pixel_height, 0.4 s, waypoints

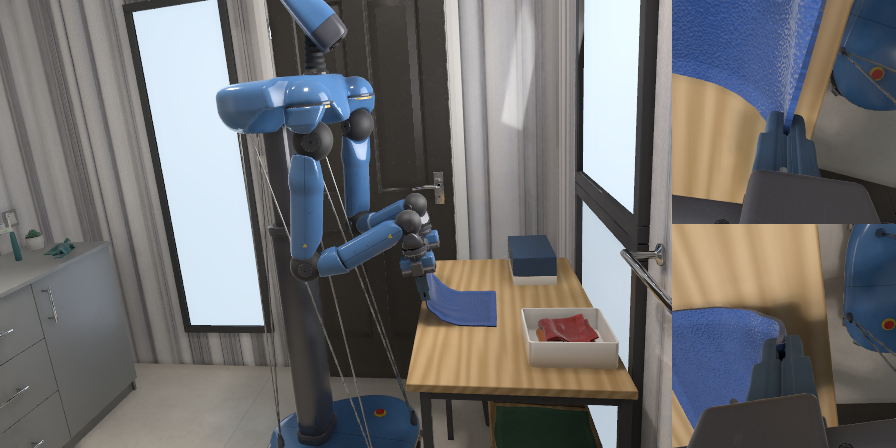R 198 620 1473, 15 99 -4, -96 16 23, 4. L 250 621 1694, 15 99 -3, -96 16 23, 3. Base. Camera 712, -3 25 97, 99 11 0

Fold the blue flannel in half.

R426294093500500500499 L431267093500500500501 B500500500
